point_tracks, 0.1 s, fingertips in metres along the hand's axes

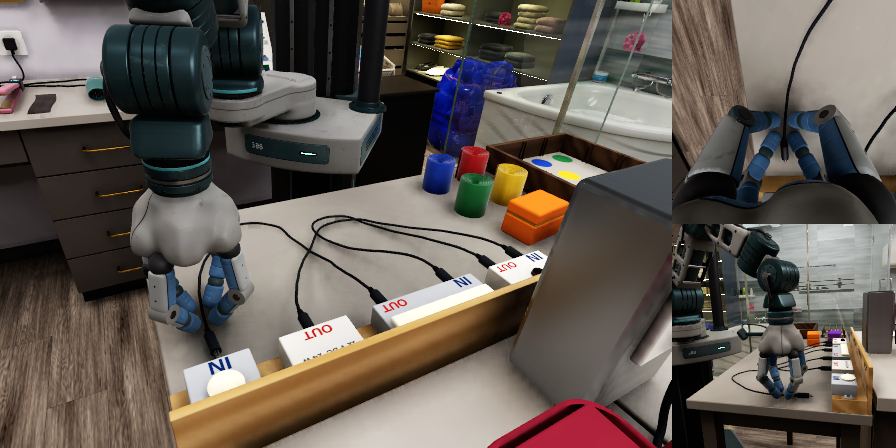R -156 96 475, -5 85 53, 95 21 -24, 20, tips 0 -19 157, 20 0 157, 0 20 158, -20 0 157. Base. Camera 360, 5 -85 -53
0: (185.7, 217.2, 0.412)
1: (185.1, 301.6, 0.480)
2: (215.5, 310.5, 0.471)
3 thumb: (0.000, -0.019, 0.157)
4 index: (0.020, 0.000, 0.157)
5 middle: (0.000, 0.020, 0.158)
6 ring: (-0.020, 0.000, 0.157)
base: (0.000, 0.000, 0.000)

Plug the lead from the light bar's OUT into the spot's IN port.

0: (184.0, 206.9, 0.406)
1: (179.2, 292.7, 0.475)
2: (219.1, 304.1, 0.463)
3 thumb: (0.000, -0.026, 0.157)
4 index: (0.026, 0.000, 0.157)
5 middle: (0.000, 0.026, 0.157)
6 ring: (-0.026, 0.000, 0.157)
